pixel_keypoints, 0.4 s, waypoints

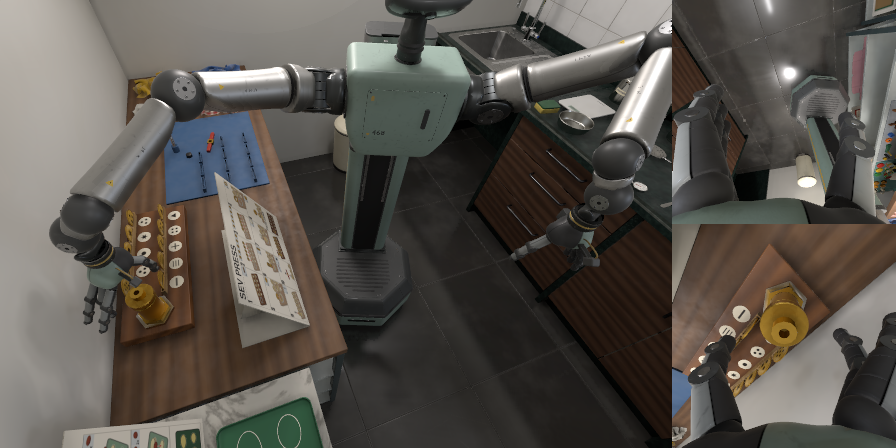R -496 159 797, -4 61 79, -41 71 -57, 116, tips 0 -68 145, 23 102 129, 0 66 147, -23 102 129. L 534 85 837, -4 61 79, -100 -4 -2, 126, tips 0 76 145, 23 -74 147, 0 -74 147, -23 -74 147. Base. Camera 1706, 4 -61 -79

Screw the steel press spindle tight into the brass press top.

R271502526307520515284574531t500512499i500500500m500483499r500500500 L734506501678546500733549500 B500500500
